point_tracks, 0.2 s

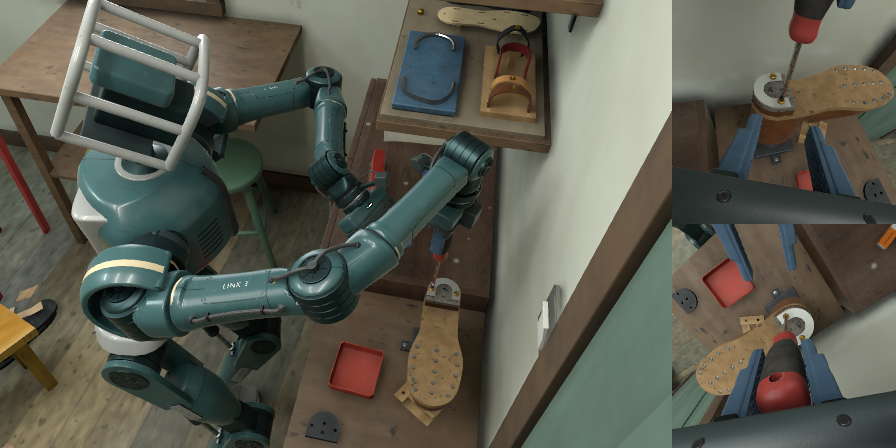R 193 30 1060, -5 64 76, 58 -60 55, 32. L 124 51 1154, 66 74 12, -58 61 -54, 41. Base. Camera 1186, 0 -65 -76
0: (455.1, 194.3, 0.968)
1: (434.4, 248.6, 1.046)
2: (448.4, 230.6, 1.074)
10: (357.5, 203.5, 1.139)
11: (389.5, 258.7, 1.137)
12: (405.7, 239.0, 1.170)
base: (0.000, 0.000, 0.000)

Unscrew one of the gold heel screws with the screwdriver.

0: (454.8, 193.3, 0.971)
1: (441.6, 244.0, 1.054)
2: (441.2, 235.5, 1.068)
10: (357.7, 203.5, 1.139)
11: (389.7, 258.7, 1.137)
12: (405.9, 239.0, 1.170)
